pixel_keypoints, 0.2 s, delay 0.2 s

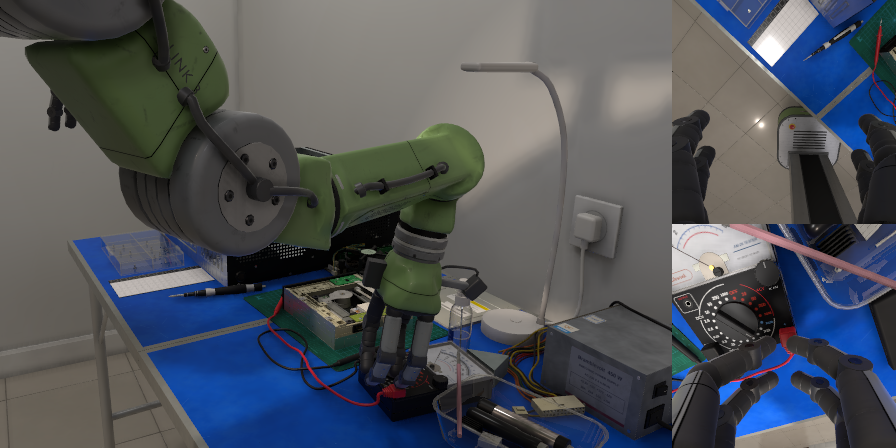R 58 175 710, -22 95 24, 14 28 -95, 8, tips 18 -14 147, 18 10 147, -18 14 146, -18 -13 147. L -353 -152 907, -2 96 28, 96 10 -25, 126, tips 18 74 147, 18 -74 147, -18 -74 147, -18 74 147. Camera 428, 2 -96 -28

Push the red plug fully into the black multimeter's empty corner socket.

R573572494541691518553733468t500493500i500530501m500507500r500493500 L263227500312354500229346500
